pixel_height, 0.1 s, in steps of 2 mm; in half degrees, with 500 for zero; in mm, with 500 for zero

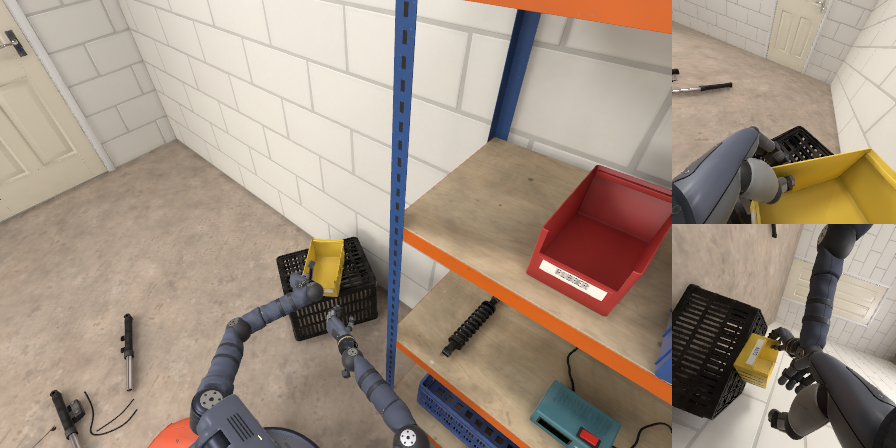R -69 1253 778, 36 36 86, -91 -6 40, 36, tips 15 21 124, 21 72 126, 4 72 125, -13 73 121, -28 74 110. L -243 1320 1042, 19 61 77, 98 -7 -19, 3, tips 14 -36 124, 20 -53 124, 4 -54 126, -13 -54 122, -27 -52 109. Camera 1707, -6 70 71, 100 8 0

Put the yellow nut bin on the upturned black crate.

R343316227500500500499t500500500i500500500m500500500r500500500l500500500 L303273195500500500515t500509500i500489501m500489500r500488499l498486500
